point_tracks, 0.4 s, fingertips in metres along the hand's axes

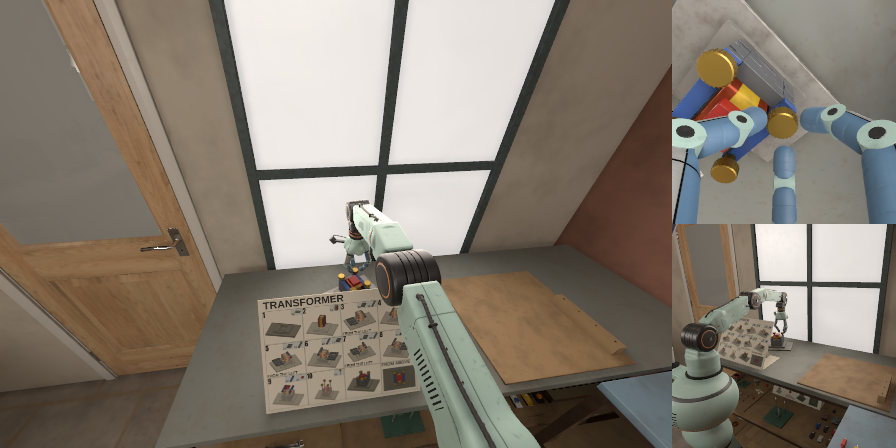R 76 169 885, 0 85 53, 70 -38 61, 30, tips 0 -23 146, 19 11 146, -20 12 147. Base. Camera 734, 0 -85 -53
0: (355.6, 241.3, 0.822)
1: (350.1, 269.0, 0.870)
2: (358.2, 262.8, 0.900)
3 thumb: (0.000, -0.023, 0.146)
4 index: (0.019, 0.011, 0.146)
5 middle: (-0.020, 0.012, 0.147)
base: (0.000, 0.000, 0.000)

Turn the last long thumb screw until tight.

0: (355.4, 244.4, 0.830)
1: (350.2, 271.8, 0.877)
2: (357.9, 265.2, 0.909)
3 thumb: (0.000, -0.022, 0.146)
4 index: (0.020, 0.012, 0.146)
5 middle: (-0.019, 0.012, 0.147)
